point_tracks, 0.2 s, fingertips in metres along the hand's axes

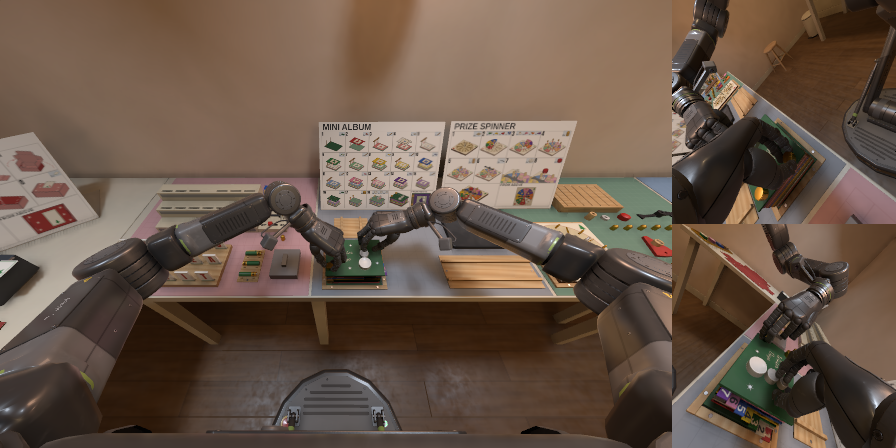R 97 65 634, -34 62 71, -94 -22 -26, 16, tips 16 32 124, 24 62 125, 6 63 125, -10 40 66, -21 39 59. L -21 106 603, 2 65 76, -94 -24 23, 7, tips 20 -38 123, 24 -64 126, 5 -56 124, -10 -41 57, -22 -41 52. Base. Head 0 47. Camera 600, 0 -66 -75
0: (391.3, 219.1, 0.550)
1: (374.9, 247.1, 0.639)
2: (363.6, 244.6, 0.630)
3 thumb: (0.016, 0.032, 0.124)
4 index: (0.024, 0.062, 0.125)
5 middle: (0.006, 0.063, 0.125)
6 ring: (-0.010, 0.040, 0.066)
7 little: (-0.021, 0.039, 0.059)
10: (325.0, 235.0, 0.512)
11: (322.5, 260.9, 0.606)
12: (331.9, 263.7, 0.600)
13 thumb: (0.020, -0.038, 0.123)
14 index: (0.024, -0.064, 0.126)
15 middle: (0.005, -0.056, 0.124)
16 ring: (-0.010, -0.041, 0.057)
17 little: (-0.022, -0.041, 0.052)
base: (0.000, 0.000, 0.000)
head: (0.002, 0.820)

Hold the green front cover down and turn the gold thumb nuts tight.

0: (391.2, 220.6, 0.552)
1: (376.1, 248.6, 0.642)
2: (362.7, 245.7, 0.632)
3 thumb: (0.015, 0.025, 0.125)
5 middle: (0.007, 0.062, 0.125)
6 ring: (-0.010, 0.040, 0.067)
7 little: (-0.021, 0.039, 0.060)
10: (323.7, 236.9, 0.509)
11: (322.6, 262.9, 0.602)
12: (328.8, 266.2, 0.595)
13 thumb: (0.013, -0.054, 0.117)
14 index: (0.021, -0.044, 0.119)
15 middle: (0.006, -0.051, 0.121)
16 ring: (-0.010, -0.042, 0.056)
17 little: (-0.021, -0.041, 0.052)
